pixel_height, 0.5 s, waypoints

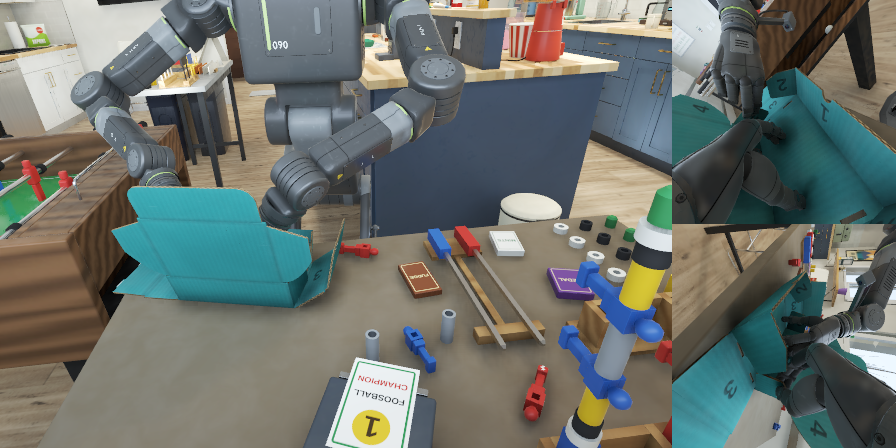R -297 390 598, -11 62 -78, 99 0 -14, 0, tips 15 42 122, 23 54 124, 7 54 122, -10 43 56, -22 41 51. L -171 434 595, -1 100 -6, 98 0 -17, 86, tips 14 3 125, 24 -99 125, 7 -98 124, -10 -40 65, -21 -39 59. Base. Camera 450, -3 48 87, 100 5 0

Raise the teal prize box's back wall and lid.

R183262053503500500500t504525487i498486493m499491496r500500500l501499500 L256270030500498497501t501502499i500500500m500499501l500500500 B500500500
